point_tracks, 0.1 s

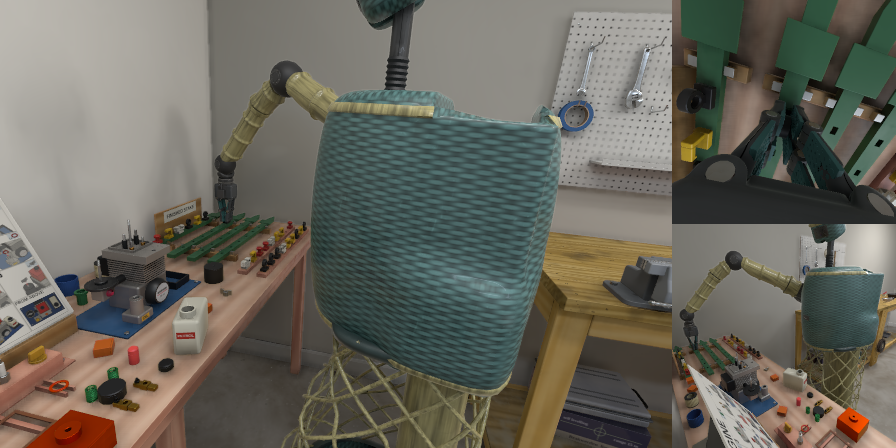R -479 -31 1560, -7 95 29, 98 12 -17, 9. Base. Camera 529, 7 -95 -29
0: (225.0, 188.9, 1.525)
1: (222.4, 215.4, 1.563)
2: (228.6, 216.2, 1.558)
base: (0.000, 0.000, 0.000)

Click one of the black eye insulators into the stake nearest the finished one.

0: (225.2, 188.8, 1.525)
1: (219.4, 214.9, 1.565)
2: (232.1, 216.6, 1.555)
